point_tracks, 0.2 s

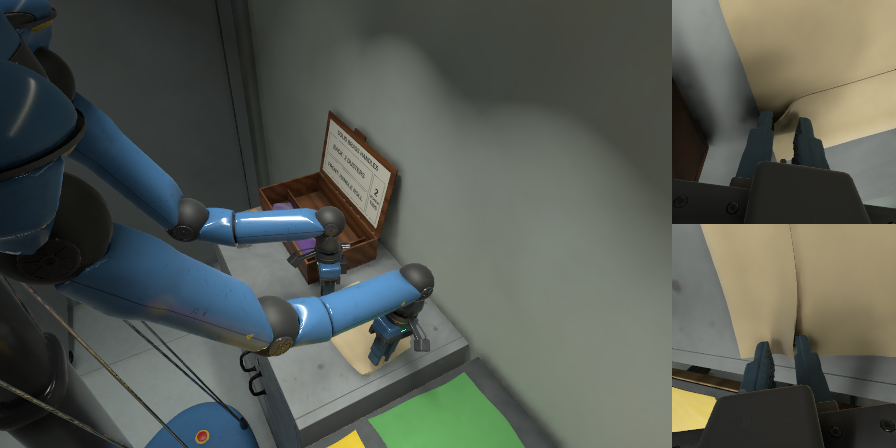R 100 302 959, -28 83 49, 78 -11 62, 22. L -24 187 1094, -4 86 51, 16 51 -84, 22. Base. Camera 880, 0 -76 -65
0: (396.8, 317.0, 0.900)
1: (372.0, 357.4, 0.946)
2: (385.1, 351.8, 0.972)
10: (327.3, 257.2, 1.033)
11: (327.1, 299.9, 1.077)
12: (324.9, 289.3, 1.112)
base: (0.000, 0.000, 0.000)

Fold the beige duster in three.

0: (398.1, 312.2, 0.892)
1: (372.5, 353.6, 0.937)
2: (387.4, 347.3, 0.966)
10: (327.9, 252.2, 1.023)
11: (327.4, 295.4, 1.067)
12: (325.7, 284.9, 1.103)
